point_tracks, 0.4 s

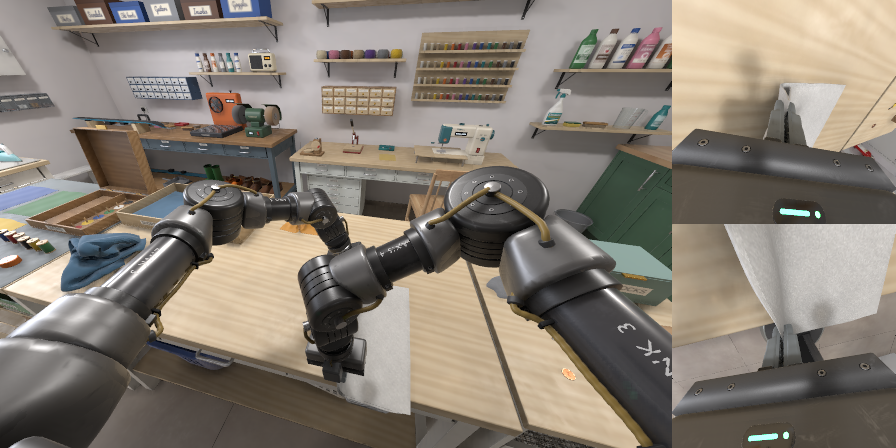R 10 328 488, 9 83 55, 97 6 -24, 3. L 72 171 714, 44 79 42, 87 -25 -43, 3. Base. Camera 1451, 0 -82 -57
0: (334.8, 344.2, 0.422)
1: (334.5, 372.4, 0.491)
2: (344.6, 374.7, 0.485)
10: (341.5, 248.6, 0.664)
11: (360.9, 276.1, 0.710)
12: (354.4, 277.2, 0.719)
base: (0.000, 0.000, 0.000)

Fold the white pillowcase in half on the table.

0: (328.4, 347.6, 0.434)
1: (329.6, 374.6, 0.502)
2: (338.3, 376.6, 0.498)
10: (336.7, 252.6, 0.677)
11: (356.1, 279.1, 0.723)
12: (350.6, 280.1, 0.731)
